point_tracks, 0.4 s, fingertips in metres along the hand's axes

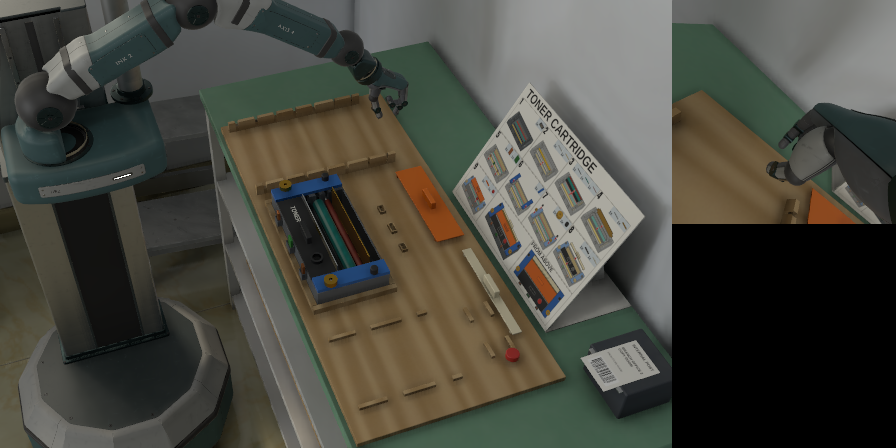R 120 -260 2098, -1 71 71, 94 -23 24, 14, tips 15 26 124, 15 67 125, 6 44 74. Base. Camera 1386, 0 -71 -71
0: (390.0, 67.4, 2.013)
1: (380.2, 111.8, 2.094)
2: (393.8, 108.9, 2.102)
3 thumb: (0.015, 0.026, 0.124)
4 index: (0.015, 0.067, 0.125)
5 middle: (0.006, 0.044, 0.074)
base: (0.000, 0.000, 0.000)

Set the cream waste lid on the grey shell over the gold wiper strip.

0: (389.3, 66.1, 2.017)
1: (380.6, 110.8, 2.098)
2: (394.2, 107.5, 2.106)
3 thumb: (0.015, 0.027, 0.124)
